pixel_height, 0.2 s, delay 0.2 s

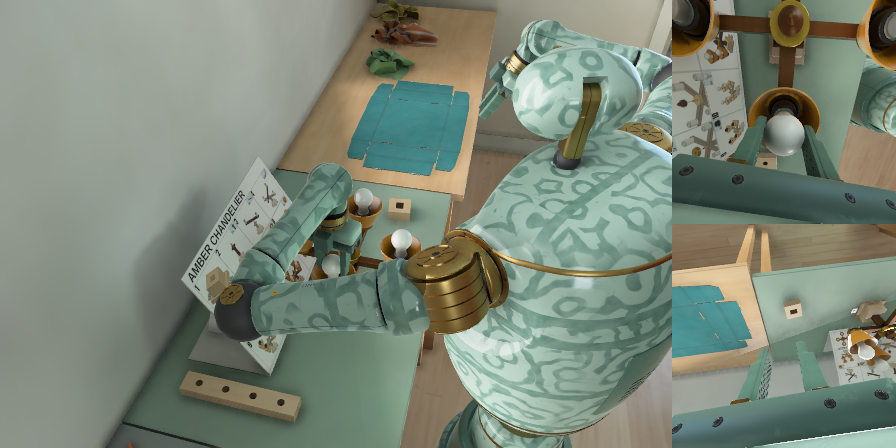R 346 721 1249, -47 88 7, -14 0 -99, 31. L -29 839 838, 0 100 0, 89 0 -46, 43. Base. Camera 1047, -2 66 76, 100 3 0

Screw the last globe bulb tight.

R484108327 L332265208500581500490 B500500500
